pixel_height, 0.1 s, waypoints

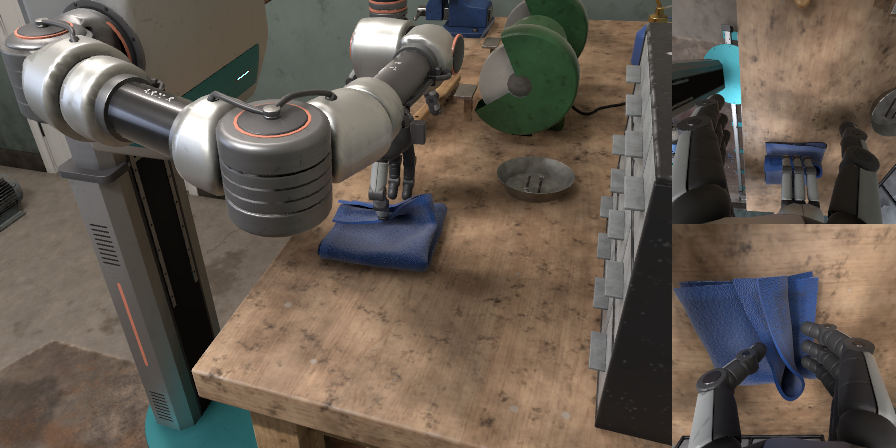R 43 501 805, 0 100 -1, 32 1 95, 40, tips 0 -30 145, 23 28 147, 0 28 147, -23 28 147. L 62 423 985, 0 100 0, 95 0 -32, 126, tips 0 76 145, 23 -74 147, 0 -74 147, -23 -74 146. Camera 551, -4 56 83, 100 7 0

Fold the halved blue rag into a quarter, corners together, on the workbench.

R396179074500499500502t500499500i500500500m500501500r500500500 L390103127500501500499t500500500i500500500m500500500r500500500
